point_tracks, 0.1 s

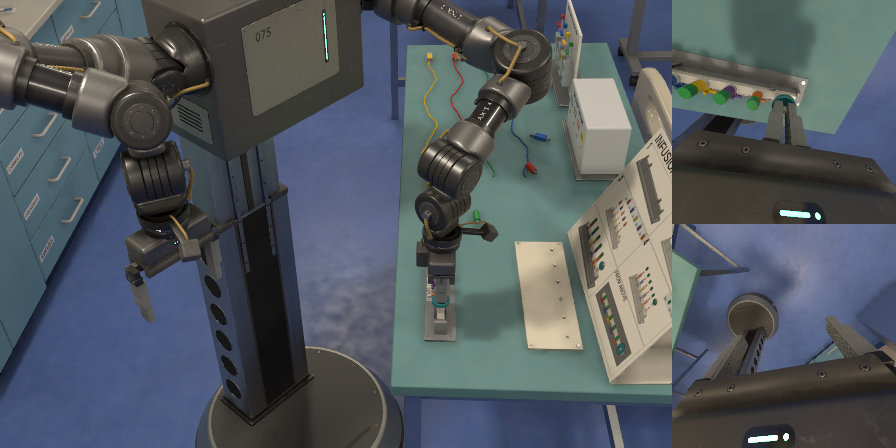R -223 97 1188, 6 79 62, -70 47 -53, 110. L 195 129 1521, 6 79 61, -11 62 -78, 6. Camera 1138, -6 -79 -62
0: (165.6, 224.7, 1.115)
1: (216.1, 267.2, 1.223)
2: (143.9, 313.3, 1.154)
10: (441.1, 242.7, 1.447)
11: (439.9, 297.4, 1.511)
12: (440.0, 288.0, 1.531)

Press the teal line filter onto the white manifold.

0: (166.4, 225.8, 1.114)
1: (216.8, 268.3, 1.222)
2: (144.5, 314.4, 1.153)
10: (441.2, 247.8, 1.455)
11: (439.8, 300.7, 1.521)
12: (439.9, 293.3, 1.537)
